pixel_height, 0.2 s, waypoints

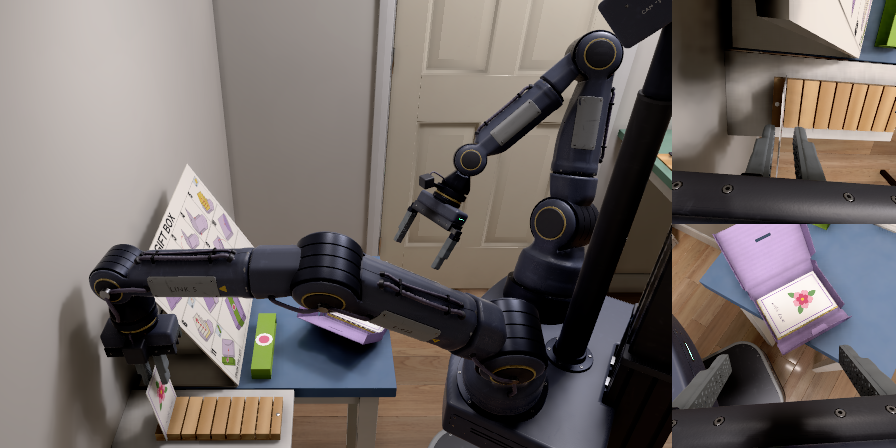R 190 738 998, -45 83 -33, -59 0 81, 110. L -294 755 653, 7 100 0, 100 -7 1, 18. Base. Camera 880, 1 56 83, 100 -1 0

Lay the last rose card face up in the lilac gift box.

R417249141 L157374125500500499500 B500500500
